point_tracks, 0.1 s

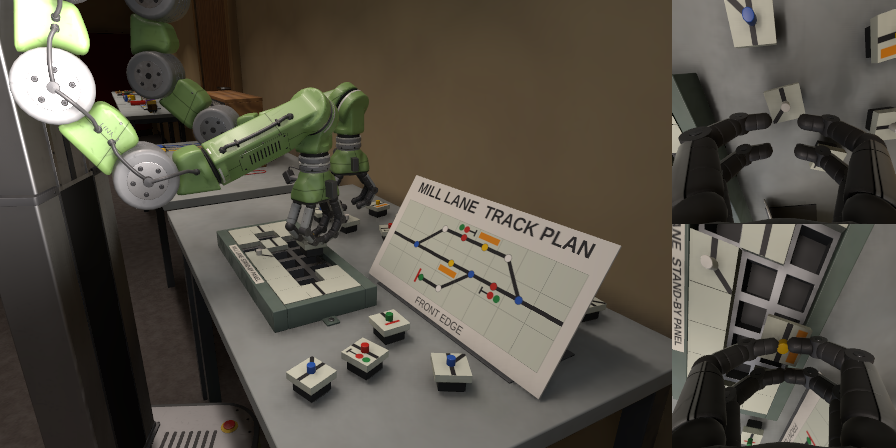R -38 37 927, 2 94 34, 69 -26 68, 6, tips 18 -12 130, 18 11 130, -18 6 129, -18 -6 129. L 32 -39 1142, 2 94 34, 95 -12 29, 25, tips 18 20 130, 18 -20 130, -18 -20 130, -18 19 130. Base. Camera 423, -2 -94 -34
0: (314.2, 183.5, 0.886)
1: (311.3, 243.4, 0.918)
2: (320.8, 239.6, 0.936)
3: (0.018, -0.012, 0.130)
4: (0.018, 0.011, 0.130)
5: (-0.018, 0.006, 0.129)
6: (-0.018, -0.006, 0.129)
10: (347.7, 159.4, 1.101)
11: (356.5, 206.4, 1.148)
12: (339.6, 208.4, 1.135)
13: (0.018, 0.020, 0.130)
14: (0.018, -0.020, 0.130)
15: (-0.018, -0.020, 0.130)
16: (-0.018, 0.019, 0.130)
base: (0.000, 0.000, 0.000)

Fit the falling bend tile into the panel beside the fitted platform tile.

0: (314.2, 184.5, 0.887)
1: (312.5, 243.9, 0.921)
2: (319.6, 241.0, 0.935)
3: (0.018, -0.005, 0.127)
4: (0.018, 0.001, 0.125)
5: (-0.018, -0.002, 0.125)
6: (-0.018, 0.001, 0.125)
10: (347.7, 161.5, 1.104)
11: (356.5, 208.3, 1.151)
12: (339.6, 210.4, 1.138)
13: (0.018, 0.021, 0.130)
16: (-0.018, 0.020, 0.130)
